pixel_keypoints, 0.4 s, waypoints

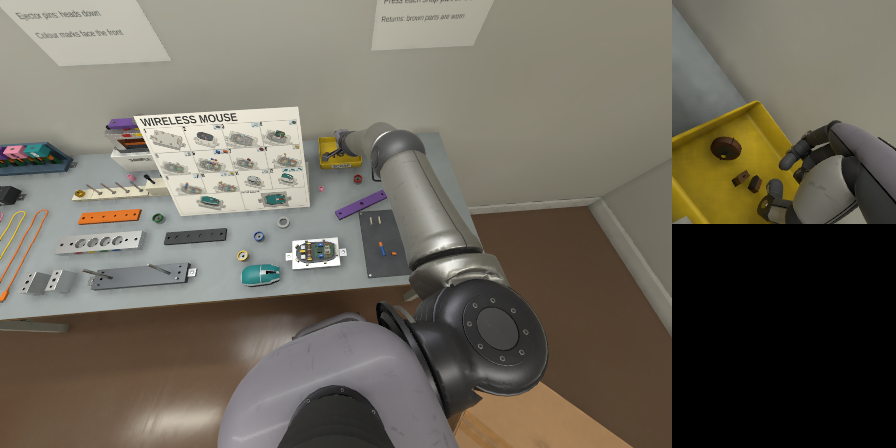R 12 -272 870, -4 25 97, -20 -95 24, 5, tips 15 27 91, 15 53 92, 6 37 61, -8 34 54. Base. Head -20 64. Camera 685, 0 -44 -90

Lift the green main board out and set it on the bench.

R504352487503387490503382487t500500501i500501501m499500501r500500501 B500500500
